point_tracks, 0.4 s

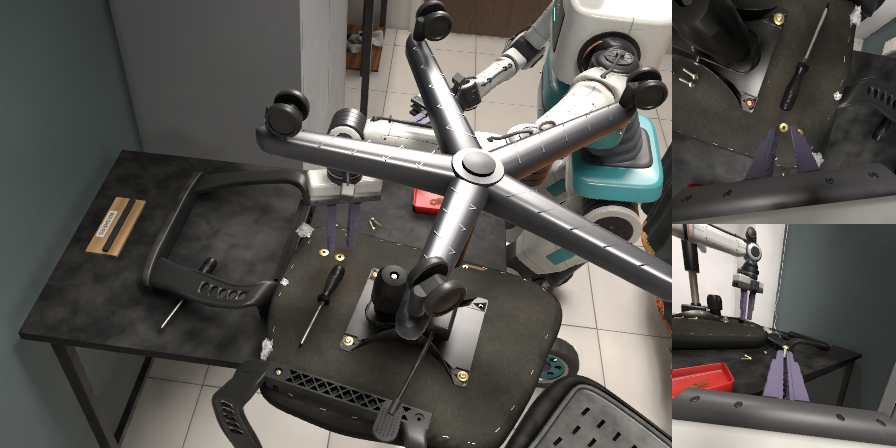R 138 -199 1621, -74 48 -48, -68 -54 51, 4. L 9 36 1338, -4 74 67, -98 9 -15, 26. Base. Camera 1845, 2 -70 -72
0: (428.9, 116.8, 1.678)
1: (397.9, 140.1, 1.615)
2: (390.6, 135.2, 1.627)
10: (342.5, 193.7, 1.258)
11: (327.7, 242.8, 1.335)
12: (351.4, 240.6, 1.342)
base: (0.000, 0.000, 0.000)

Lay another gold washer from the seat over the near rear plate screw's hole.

0: (428.8, 116.9, 1.678)
1: (397.3, 139.7, 1.615)
2: (391.1, 135.6, 1.626)
10: (342.0, 193.8, 1.258)
11: (327.8, 245.0, 1.330)
12: (349.6, 238.6, 1.346)
